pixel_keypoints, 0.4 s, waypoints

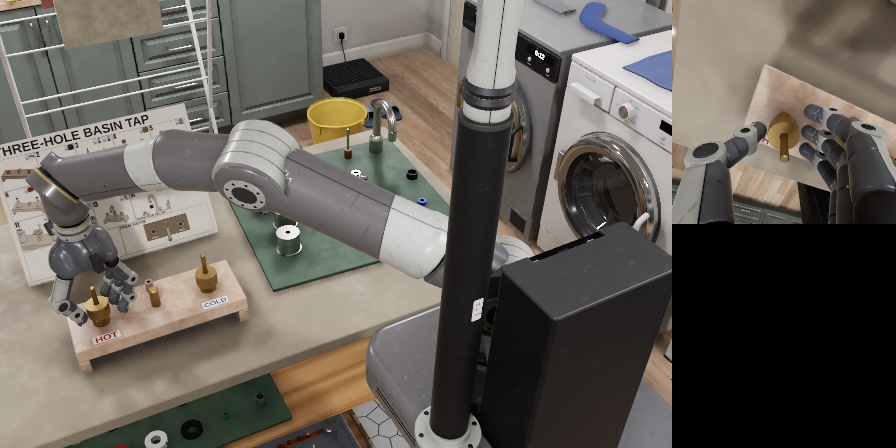R -445 149 1373, 1 78 62, 70 -46 56, 47, tips 0 -36 176, 30 35 178, 0 34 178, -30 34 178. Base. Camera 1054, -2 -79 -61

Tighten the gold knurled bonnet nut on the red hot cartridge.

R248545501260639493265598507t500500500i500500500m500500500r500500500 B500500500
